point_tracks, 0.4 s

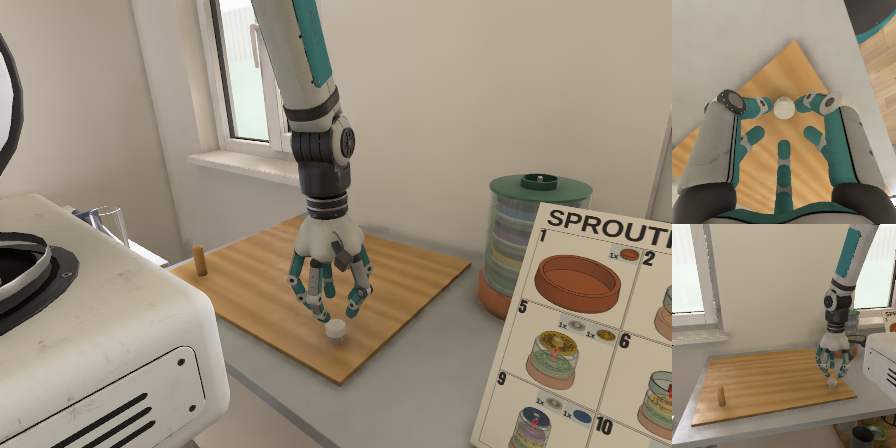R -3 122 643, 6 93 36, -74 -21 64, 53, tips 0 -35 147, 33 -11 147, 20 28 146, -20 28 147, -33 -11 146. Base. Camera 434, -6 -93 -36
0: (328.2, 230.2, 0.599)
1: (350.8, 308.0, 0.619)
2: (316.8, 292.9, 0.666)
3: (0.000, -0.035, 0.147)
4: (0.033, -0.011, 0.147)
5: (0.020, 0.028, 0.146)
6: (-0.020, 0.028, 0.147)
7: (-0.033, -0.011, 0.146)
base: (0.000, 0.000, 0.000)

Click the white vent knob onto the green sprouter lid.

0: (329.1, 240.8, 0.605)
1: (349.7, 316.8, 0.627)
2: (319.2, 302.6, 0.670)
3: (0.000, -0.031, 0.147)
4: (0.029, -0.010, 0.147)
5: (0.018, 0.025, 0.147)
6: (-0.018, 0.025, 0.147)
7: (-0.030, -0.010, 0.147)
